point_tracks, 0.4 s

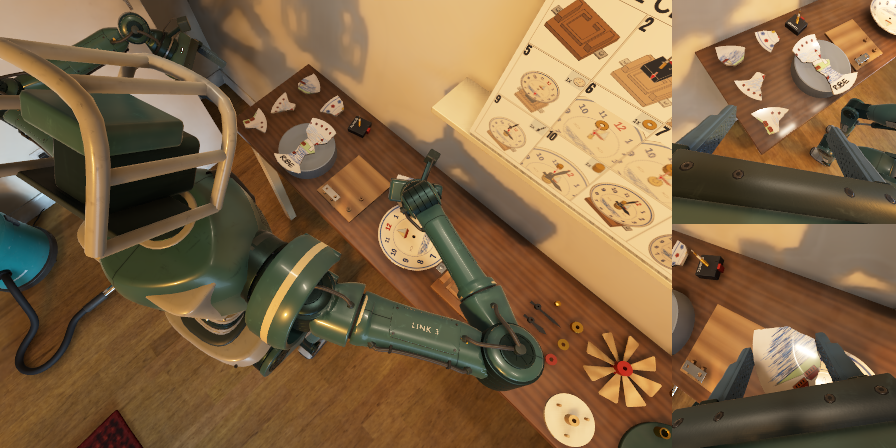R 187 -94 871, 11 -23 97, 99 14 -7, 74. L -320 -387 930, 68 30 67, -5 93 -36, 110. Base. Camera 906, -6 -37 -93
0: (414.8, 192.7, 0.755)
1: (390.4, 183.4, 0.875)
2: (428.0, 188.3, 0.868)
10: (171.4, 51.2, 0.850)
11: (211.6, 98.6, 0.907)
12: (220.2, 60.6, 0.954)
base: (0.000, 0.000, 0.000)

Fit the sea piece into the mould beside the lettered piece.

0: (396.4, 179.4, 0.770)
1: (363.9, 180.7, 0.881)
2: (397.2, 171.8, 0.891)
10: (171.4, 51.1, 0.850)
11: (211.6, 98.5, 0.907)
12: (220.2, 60.5, 0.953)
